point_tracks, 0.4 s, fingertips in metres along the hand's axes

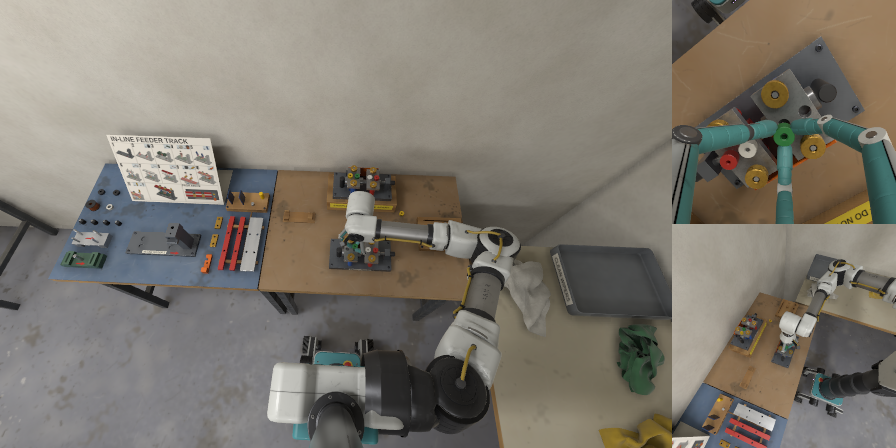R 72 84 1133, 0 46 89, -38 -82 42, 16, tips 0 -14 199, 12 7 200, -12 8 199. Base. Camera 1168, 0 -45 -89
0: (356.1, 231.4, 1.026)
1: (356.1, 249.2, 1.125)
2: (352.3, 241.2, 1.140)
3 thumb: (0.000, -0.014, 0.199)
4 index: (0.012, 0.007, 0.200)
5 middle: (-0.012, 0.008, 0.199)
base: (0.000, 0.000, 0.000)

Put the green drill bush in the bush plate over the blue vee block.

0: (356.3, 231.8, 1.028)
1: (355.4, 247.7, 1.130)
2: (353.1, 243.0, 1.139)
3 thumb: (0.000, -0.005, 0.196)
4 index: (-0.001, 0.000, 0.195)
5 middle: (-0.002, 0.001, 0.195)
